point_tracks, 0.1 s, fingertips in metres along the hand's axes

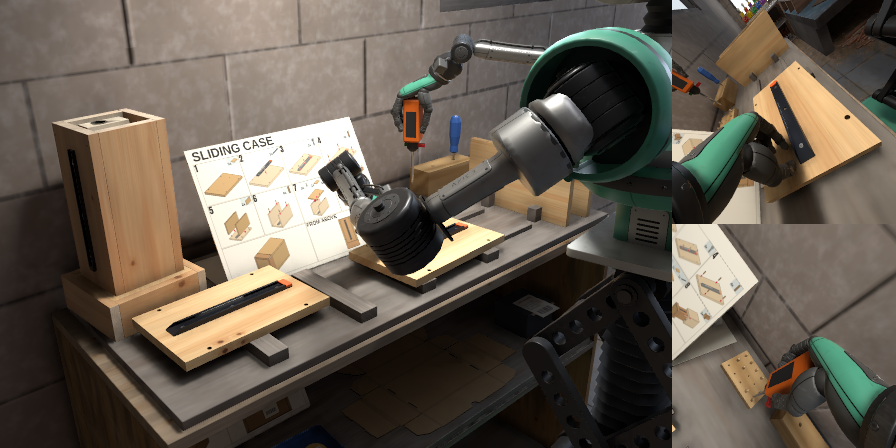R 183 -237 1595, -2 92 40, -91 -19 38, 37, tips 11 19 124, 21 70 125, 4 71 126, -13 73 122, -28 66 109. L 103 49 1341, 5 91 42, -72 32 -61, 10, tips 16 -29 124, 15 -64 125, 6 -44 74, -10 -40 66, -21 -39 60. Base. Camera 1454, -3 -92 -38
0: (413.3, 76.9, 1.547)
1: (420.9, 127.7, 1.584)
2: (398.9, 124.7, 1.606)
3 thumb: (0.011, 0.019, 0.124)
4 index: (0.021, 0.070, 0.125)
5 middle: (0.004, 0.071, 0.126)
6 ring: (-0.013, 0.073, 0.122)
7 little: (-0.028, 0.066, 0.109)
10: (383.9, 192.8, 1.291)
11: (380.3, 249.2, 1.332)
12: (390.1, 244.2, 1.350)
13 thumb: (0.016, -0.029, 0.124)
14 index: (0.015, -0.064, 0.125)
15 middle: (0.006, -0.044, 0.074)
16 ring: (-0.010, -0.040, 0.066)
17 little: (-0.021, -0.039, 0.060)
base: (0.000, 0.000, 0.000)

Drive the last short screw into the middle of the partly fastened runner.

0: (406.6, 78.5, 1.580)
1: (411.3, 127.7, 1.622)
2: (395.5, 125.7, 1.636)
3 thumb: (0.011, 0.042, 0.119)
4 index: (0.021, 0.057, 0.122)
5 middle: (0.004, 0.063, 0.123)
6 ring: (-0.012, 0.070, 0.121)
10: (383.6, 197.3, 1.294)
11: (380.3, 253.6, 1.334)
12: (390.5, 248.3, 1.353)
13 thumb: (0.014, -0.028, 0.125)
14 index: (0.014, -0.064, 0.125)
15 middle: (0.006, -0.043, 0.074)
17 little: (-0.021, -0.039, 0.059)
